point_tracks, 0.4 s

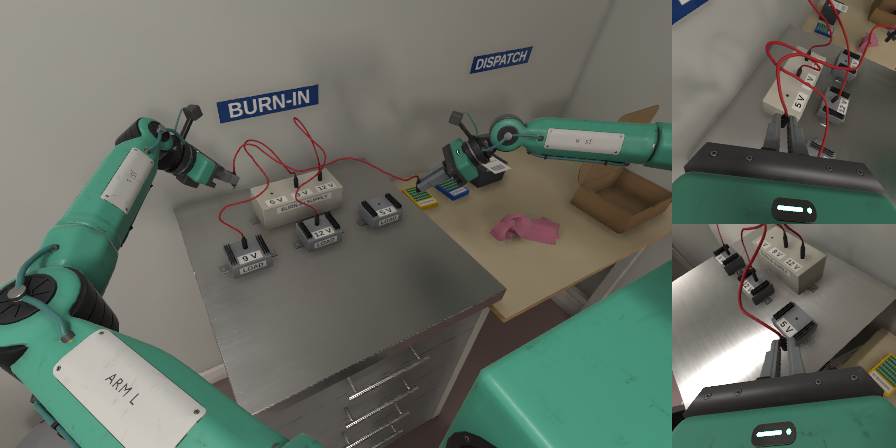R 207 -96 899, -74 47 49, 8 -66 75, 10. L -236 -104 844, 49 18 86, 72 48 -51, 10. Base. Camera 648, 2 -75 -66
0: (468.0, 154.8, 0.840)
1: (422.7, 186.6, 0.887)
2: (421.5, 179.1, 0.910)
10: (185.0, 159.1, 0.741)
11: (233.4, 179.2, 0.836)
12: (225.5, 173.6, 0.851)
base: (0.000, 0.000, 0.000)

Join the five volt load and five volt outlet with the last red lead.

0: (453.7, 174.2, 0.880)
1: (406.8, 196.2, 0.926)
2: (406.8, 191.3, 0.941)
10: (196.9, 173.9, 0.797)
11: (241.9, 183.3, 0.893)
12: (236.7, 179.8, 0.903)
